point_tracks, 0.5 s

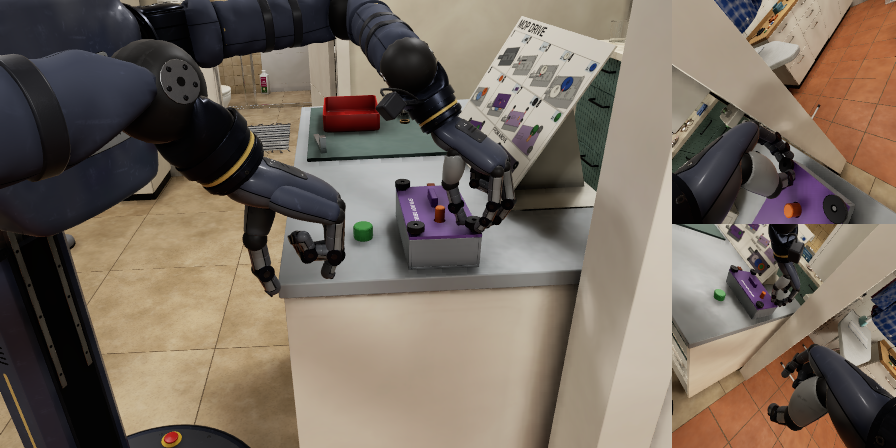R -34 49 528, 4 89 45, 90 -23 36, 27, tips 15 17 124, 15 75 125, 6 43 74, -10 41 66, -21 39 59. L 187 -7 737, 4 89 45, -88 -18 44, 14, tips 14 -32 124, 24 -59 125, 6 -64 125, -10 -40 58, -21 -40 53. Base. Camera 1286, -4 -89 -45
0: (290.2, 156.9, 0.474)
1: (277.8, 279.3, 0.519)
2: (322.0, 266.8, 0.536)
3: (0.015, 0.017, 0.124)
4: (0.015, 0.075, 0.125)
5: (0.006, 0.043, 0.074)
6: (-0.010, 0.041, 0.066)
7: (-0.021, 0.039, 0.059)
10: (478.6, 132.8, 0.683)
11: (459.4, 215.5, 0.745)
12: (484.2, 220.0, 0.729)
13: (0.014, -0.032, 0.124)
14: (0.024, -0.059, 0.125)
15: (0.006, -0.064, 0.125)
16: (-0.010, -0.040, 0.058)
17: (-0.021, -0.040, 0.053)
base: (0.000, 0.000, 0.000)

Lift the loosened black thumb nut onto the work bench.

0: (290.2, 156.9, 0.474)
1: (277.8, 279.3, 0.520)
2: (321.9, 266.8, 0.536)
3: (0.015, 0.018, 0.124)
5: (0.006, 0.043, 0.073)
7: (-0.021, 0.038, 0.059)
10: (479.1, 132.5, 0.681)
11: (466.7, 219.7, 0.730)
12: (477.3, 215.8, 0.740)
13: (0.018, -0.050, 0.118)
14: (0.022, -0.049, 0.122)
15: (0.006, -0.053, 0.121)
16: (-0.010, -0.041, 0.057)
17: (-0.021, -0.041, 0.051)
